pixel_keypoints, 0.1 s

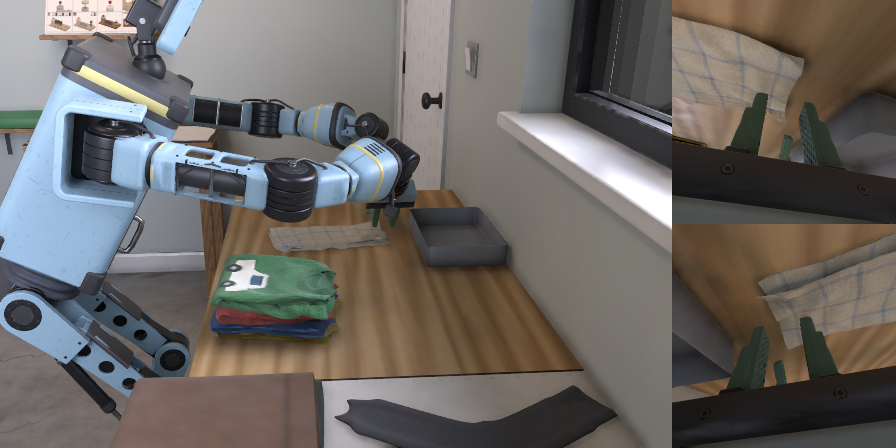R 113 -7 1547, -9 63 77, -99 4 -15, 31. L 102 -38 1624, 5 99 -16, 99 -2 14, 31. Base. Camera 602, 0 -93 -36

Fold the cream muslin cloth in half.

R554445501557495500537496501 L537409502549479502529479502 B500500500
